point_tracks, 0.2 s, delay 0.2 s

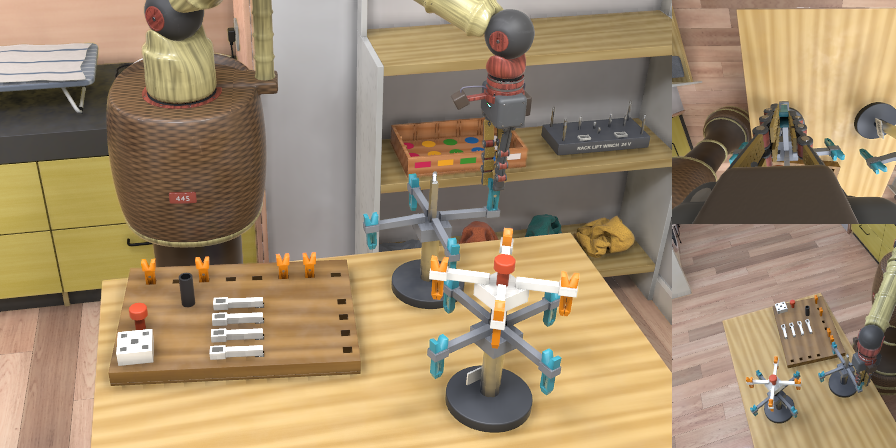R 296 -86 1674, 2 84 54, 21 53 -82, 13. Camera 1059, 0 -84 -54
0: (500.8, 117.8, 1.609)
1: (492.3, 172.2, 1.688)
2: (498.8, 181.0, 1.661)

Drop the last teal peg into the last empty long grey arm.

0: (499.9, 120.3, 1.613)
1: (491.9, 175.1, 1.689)
2: (497.6, 182.8, 1.665)
